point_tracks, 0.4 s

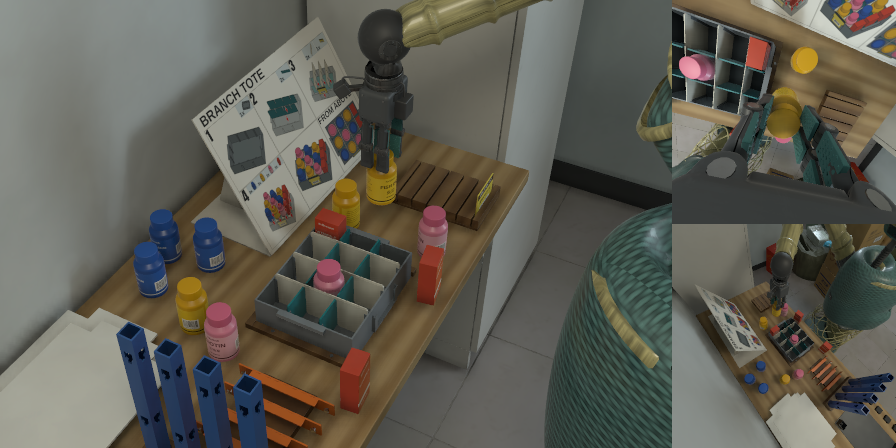R 80 -125 1576, 1 74 67, 48 -59 65, 38. Base. Camera 1187, -1 -74 -67
0: (382.3, 94.6, 1.495)
1: (373.1, 160.8, 1.557)
2: (387.7, 142.9, 1.594)
base: (0.000, 0.000, 0.000)

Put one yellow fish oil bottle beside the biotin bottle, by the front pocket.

0: (372.1, 131.7, 1.421)
1: (363.3, 199.2, 1.484)
2: (378.0, 180.7, 1.519)
